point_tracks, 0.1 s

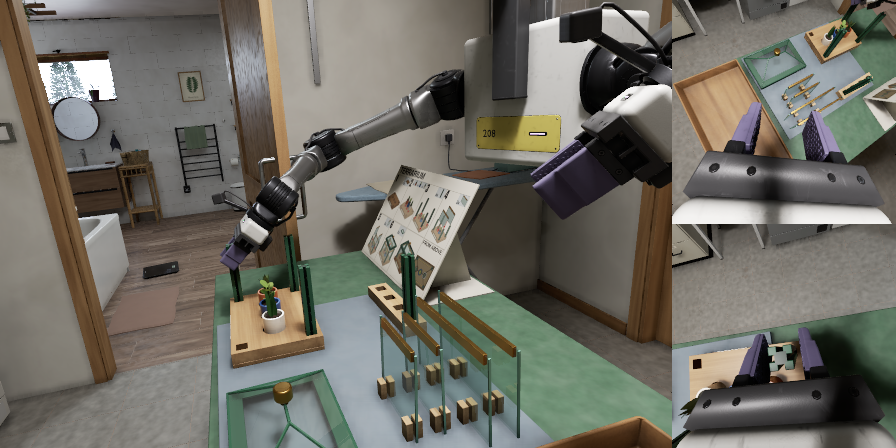R -237 77 937, -62 78 4, -24 -24 94, 36. L 204 -34 388, -65 60 47, 38 -27 88, 53. Camera 450, -9 -96 -26
0: (262.0, 215.5, 0.933)
1: (229.2, 261.5, 0.911)
2: (229.1, 253.7, 0.963)
10: (690.5, 90.3, 0.332)
11: (552.1, 179.7, 0.420)
12: (558.6, 195.0, 0.356)

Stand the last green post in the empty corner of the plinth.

0: (266.0, 203.9, 0.928)
1: (233.3, 249.9, 0.906)
2: (232.7, 242.8, 0.958)
10: (689.8, 90.3, 0.333)
11: (551.6, 179.7, 0.421)
12: (558.2, 195.0, 0.356)
